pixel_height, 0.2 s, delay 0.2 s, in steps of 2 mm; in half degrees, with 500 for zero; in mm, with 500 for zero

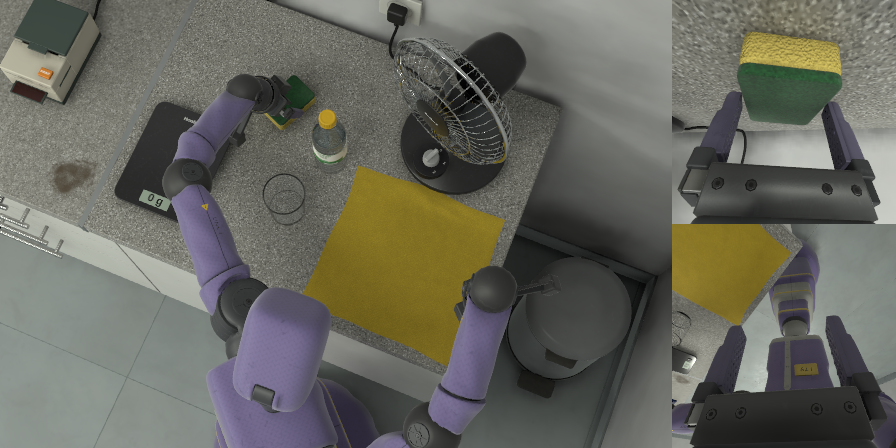R 173 1501 304, 0 100 0, 38 0 -93, 68. L -155 1799 795, 32 90 30, -68 0 73, 68. Camera 2708, -3 96 29, 100 3 0

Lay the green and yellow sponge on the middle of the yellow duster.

R478315604500500500500 L285102446500499500492
